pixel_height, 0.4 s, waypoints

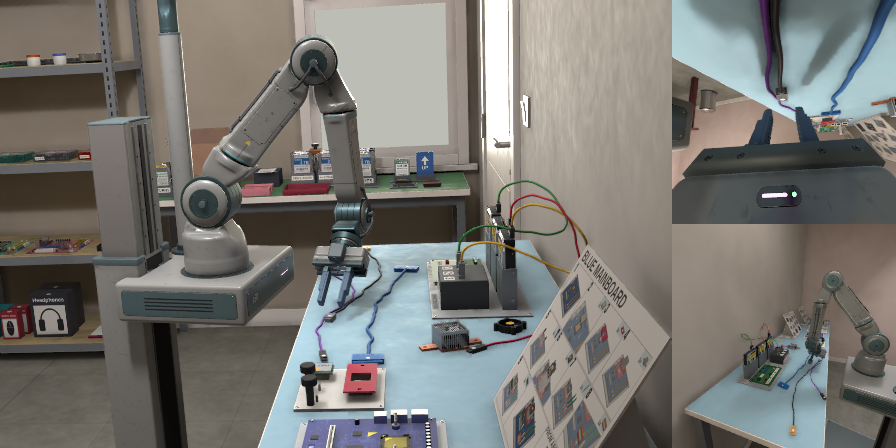R -38 528 1672, -25 64 -73, 95 0 -32, 32. Base. Camera 571, -1 22 98, 100 5 0

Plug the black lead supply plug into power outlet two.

R330304032500500500490
